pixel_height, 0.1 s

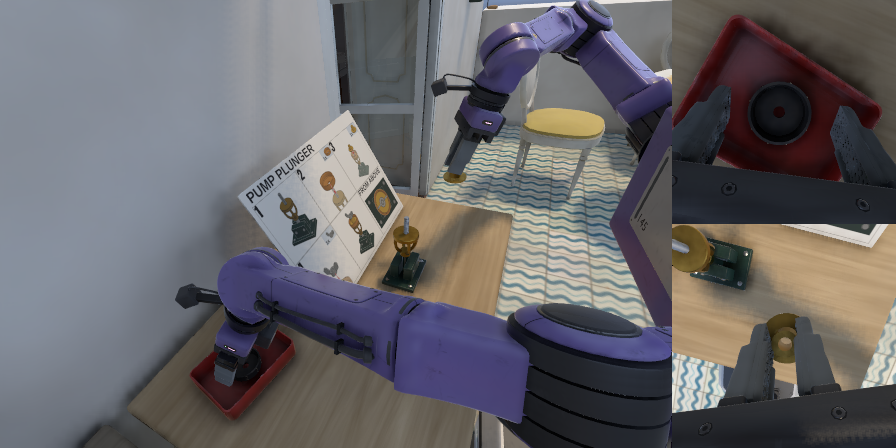R 211 339 619, -31 95 2, 6 0 100, 21. L -213 497 320, -39 92 11, 28 0 96, 84. Base. Camera 547, -6 60 80, 100 10 0

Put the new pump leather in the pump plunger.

R454163208500500500479 L251333086499507499500 B500500500
